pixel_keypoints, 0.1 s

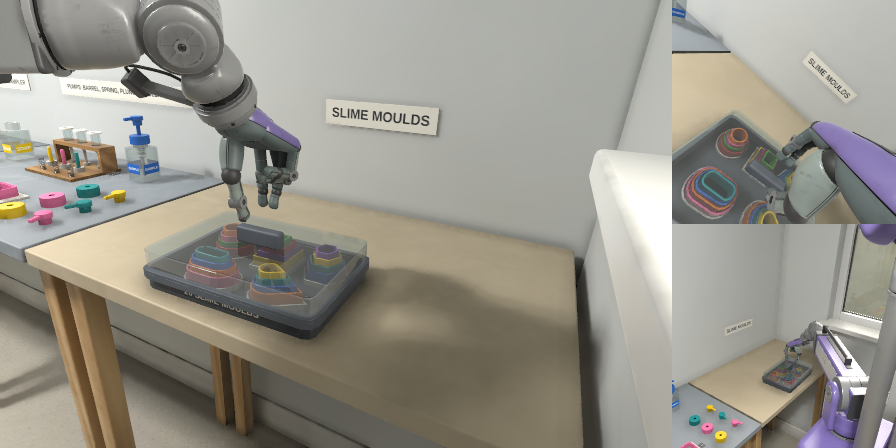R -103 -26 524, -3 93 37, 44 -33 84, 39, tips 15 21 122, 24 75 123, 6 75 123, -8 30 74, -17 31 65. Base. Camera 293, 3 -93 -37

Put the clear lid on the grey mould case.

R407286425396453424428433438t500499500i500500500m500501500r500501503l500500502
